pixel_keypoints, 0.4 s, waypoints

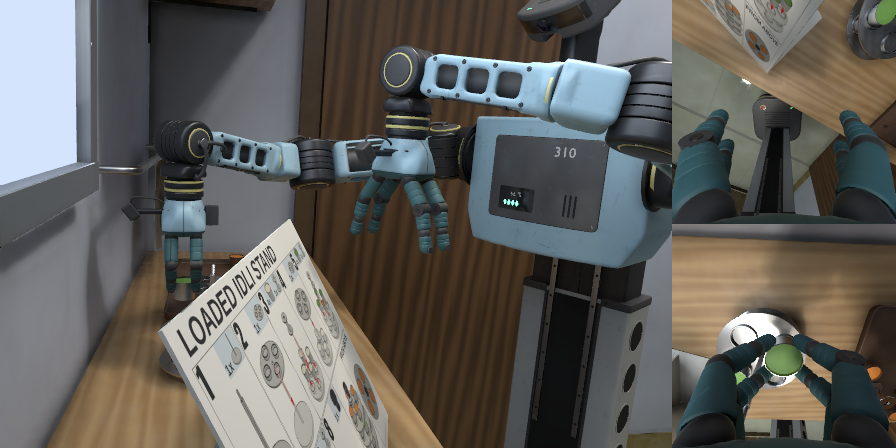R -244 91 897, -5 98 17, -25 -18 95, 16, tips 19 -16 130, 19 16 130, -19 18 130, -19 -18 130. L 88 13 792, -6 98 17, -67 -17 72, 112, tips 19 66 131, 19 -66 131, -19 -66 131, -19 66 131. Base. Camera 386, 7 -98 -17

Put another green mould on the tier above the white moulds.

R351508434349628443349622428t500507498i500487495m500487496r500513496 L568386500528501500597526500 B500500500
